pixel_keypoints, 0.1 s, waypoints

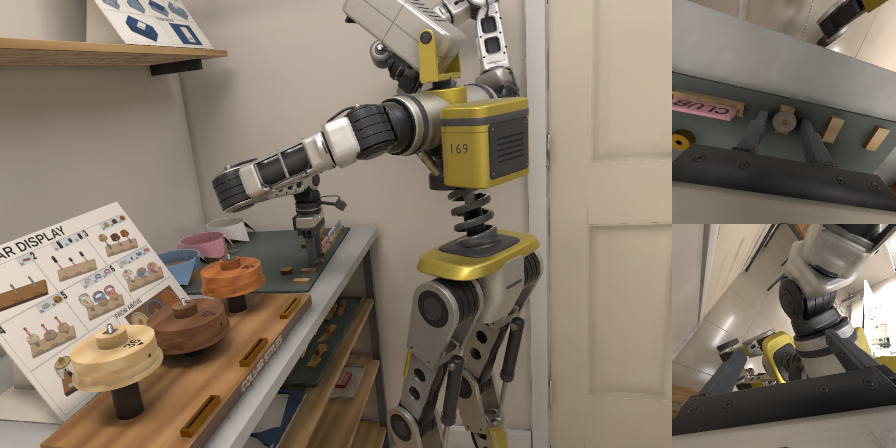R 274 -319 1360, 72 65 -24, 21 -53 -82, 110. L -56 85 1411, 11 96 26, -21 28 -94, 46. Base. Camera 467, -11 -96 -26

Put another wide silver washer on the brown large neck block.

R570274501595341500614286500 L473481499477547514479543484 B500500500
